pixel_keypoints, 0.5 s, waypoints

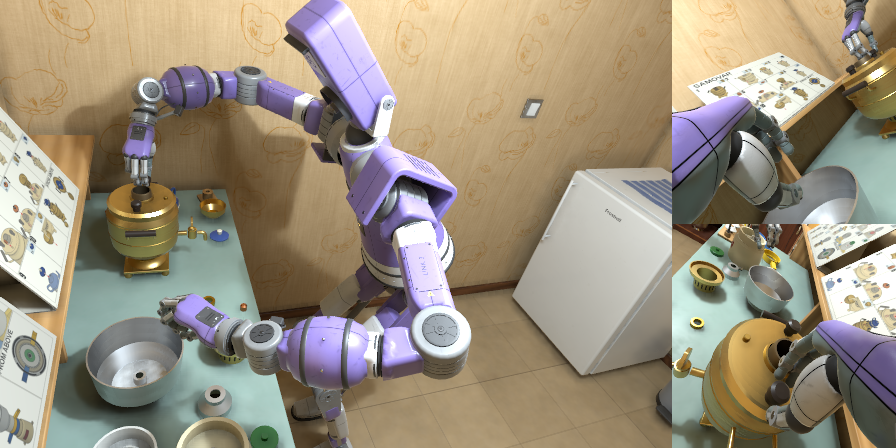R -505 -122 1222, -16 82 56, 2 57 -82, 30, tips 15 24 124, 24 69 125, 7 69 125, -10 40 66. L -308 195 897, -69 39 61, 58 80 14, 34, tips 15 -23 124, 24 -71 125, 6 -71 125, -10 -40 66. Base. Camera 909, 16 -81 -56

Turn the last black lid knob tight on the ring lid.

R307368499312424497308436503t500505500i500495500m500494500r500500499 L375622500352665500333630499t500500500i500500500m500499500r500500500 B500500500
